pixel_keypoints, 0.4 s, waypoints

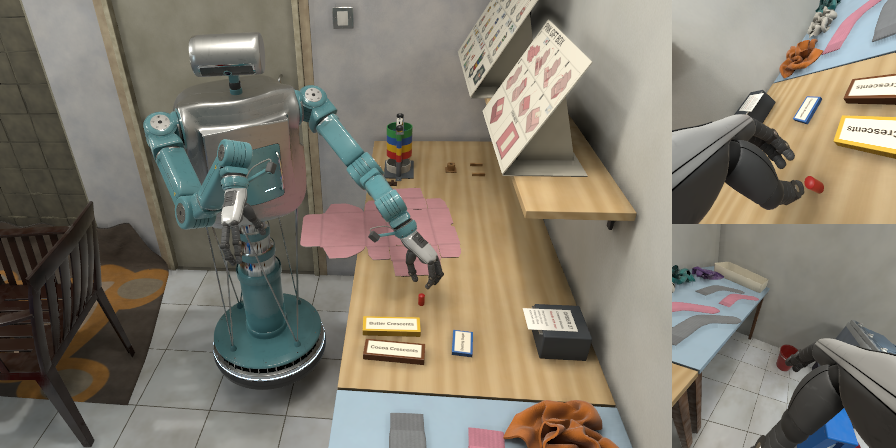R -205 51 1267, 32 86 39, -36 49 -79, 96, tips 15 -17 120, 21 110 123, 4 111 122. L 234 152 1444, 8 85 51, -80 -26 55, 27, tips 15 -26 124, 24 -68 126, 6 -68 125. Base. Camera 988, -5 -85 -53

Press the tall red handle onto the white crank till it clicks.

R394465501425513500401550500t499499499i500501498m500500500 L585531504576581505593591502t500500500i500499500m500500500 B500501500
